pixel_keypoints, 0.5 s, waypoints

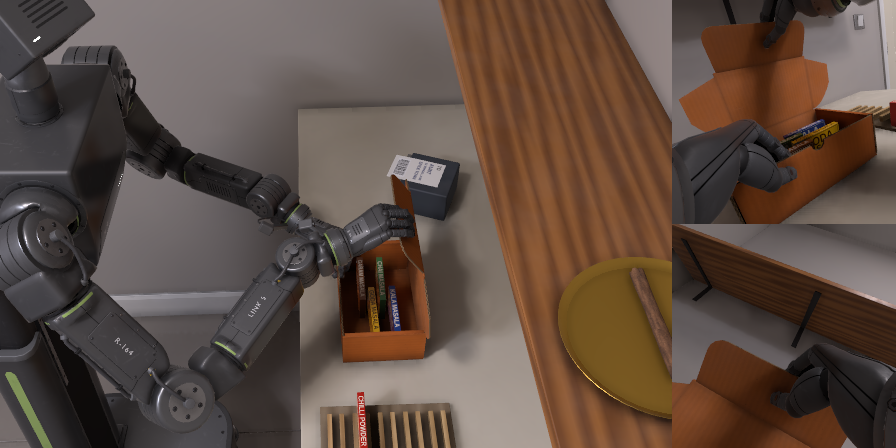R 118 -5 1370, 80 1 60, 46 -64 -61, 0, tips 13 31 104, 17 45 105, 3 43 104, -10 40 102, -24 47 91. L 4 94 1547, 28 94 20, -92 21 32, 0, tips 13 -33 104, 18 -46 106, 3 -43 104, -10 -38 103, -23 -40 92. Base. Camera 1230, -1 -71 -71

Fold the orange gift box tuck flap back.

R497520523552519516557507515t500513495i500491496m500497500r501497498l500499500 L484484500497571500506568500t501487495i499511496m500502499r501502499l500500500 B500500500
